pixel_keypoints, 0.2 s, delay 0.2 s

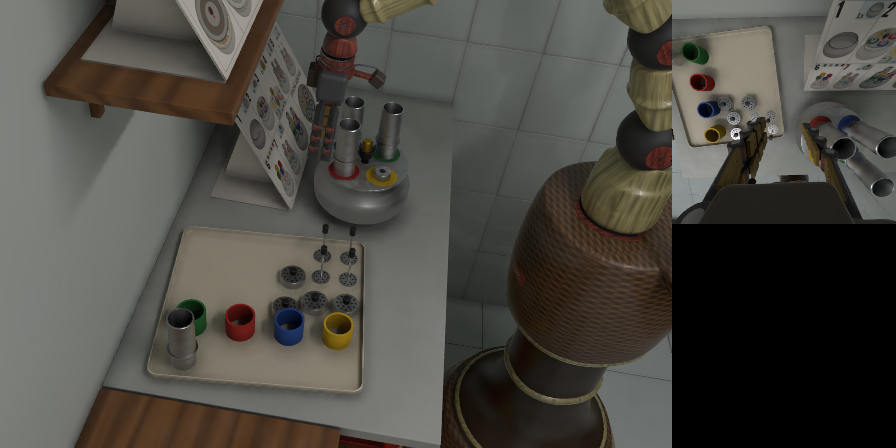R -27 -166 1452, -15 70 70, 12 -69 71, 57. Camera 1168, 9 -72 -69

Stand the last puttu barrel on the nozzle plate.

R473348463457444461458401465
